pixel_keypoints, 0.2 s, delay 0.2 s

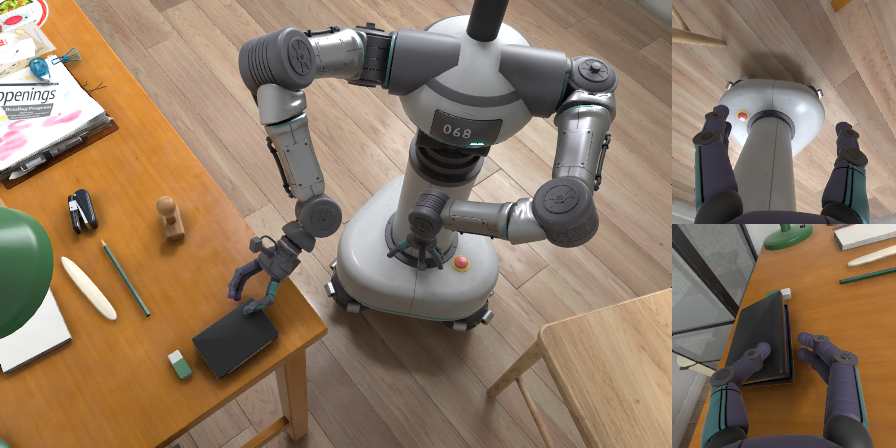R -139 115 892, -65 76 2, -63 -56 53, 22, tips 0 -17 96, 8 17 97, -8 16 97. L 157 67 1174, -3 52 86, -98 -16 6, 83, tips 0 50 96, 8 -49 97, -8 -49 97. Camera 1577, 3 -52 -86

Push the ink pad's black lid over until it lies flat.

R456527501413630514396599511t500500500i500500500m500500500 L588503500
